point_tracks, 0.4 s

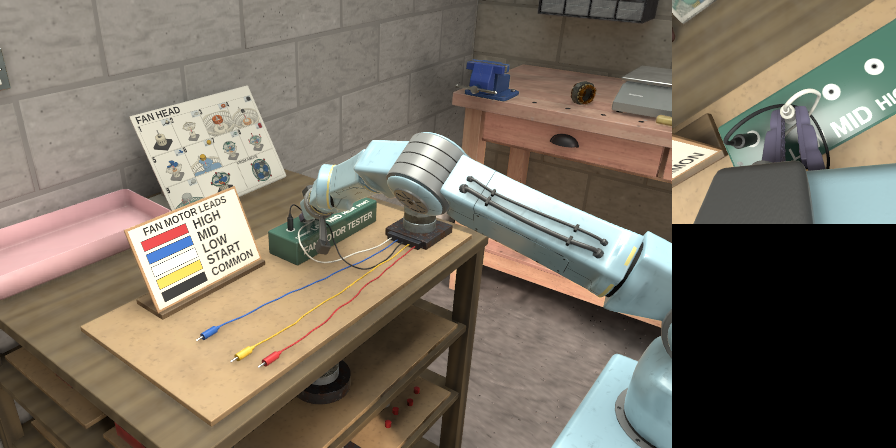R -67 -17 1369, -35 28 89, 88 -22 42, 12. Base. Camera 1484, 0 -89 -45
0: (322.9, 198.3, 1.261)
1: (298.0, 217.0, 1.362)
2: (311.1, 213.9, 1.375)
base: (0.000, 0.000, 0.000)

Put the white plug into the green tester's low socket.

0: (322.9, 198.4, 1.261)
1: (295.0, 217.8, 1.359)
2: (314.2, 213.2, 1.378)
